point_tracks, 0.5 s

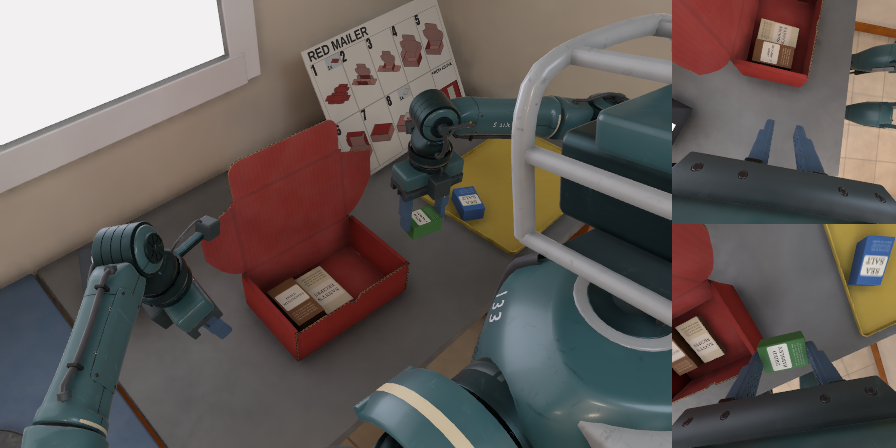R 151 -13 1029, 2 72 69, 89 -33 31, 59. L -170 136 832, 30 51 81, 61 55 -57, 28. Base. Camera 836, -1 -72 -69
0: (427.7, 161.0, 0.946)
1: (402.2, 222.9, 1.017)
2: (440.4, 208.4, 1.042)
10: (169.2, 283.9, 0.735)
11: (223.0, 331.0, 0.818)
12: (206.2, 309.3, 0.846)
base: (0.000, 0.000, 0.000)

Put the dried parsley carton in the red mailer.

0: (373.8, 195.1, 0.917)
1: (355.0, 258.3, 0.985)
2: (387.5, 238.8, 1.016)
10: (169.1, 284.1, 0.735)
11: (222.9, 331.2, 0.818)
12: (206.1, 309.5, 0.846)
